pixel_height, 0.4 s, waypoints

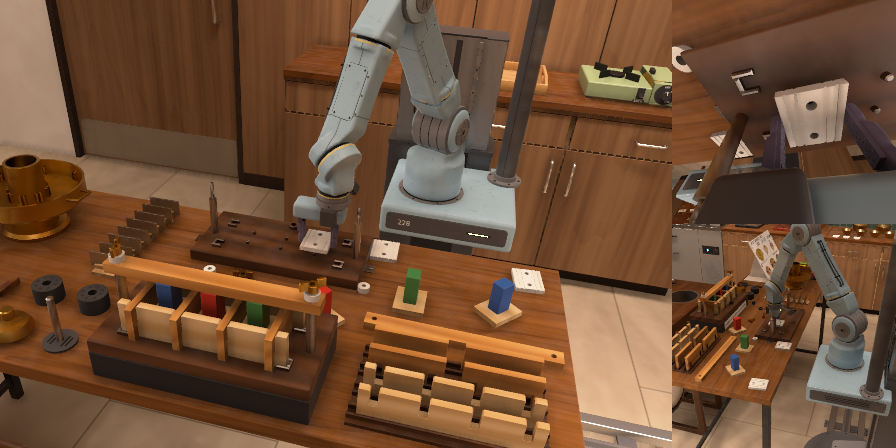R 22 648 1016, 0 100 1, -97 0 24, 57. Base. Camera 704, 3 51 86, 100 -5 0

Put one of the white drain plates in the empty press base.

R329247039500500500489
